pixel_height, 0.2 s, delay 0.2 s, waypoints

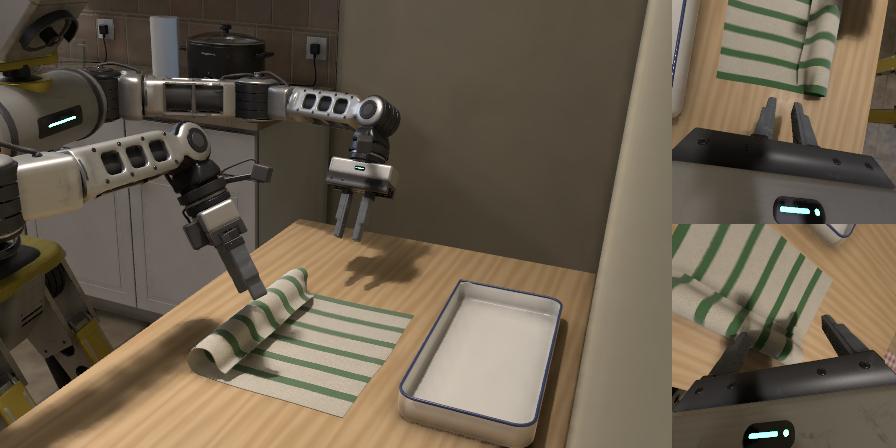R -103 432 888, 46 87 -20, 29 -36 -89, 99. L 38 436 1114, -22 85 -48, -91 0 41, 22. Base. Camera 541, 1 35 94, 100 -4 0

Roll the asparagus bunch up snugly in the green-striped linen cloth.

R254274101524554440500 L347232104501500500500 B499500500
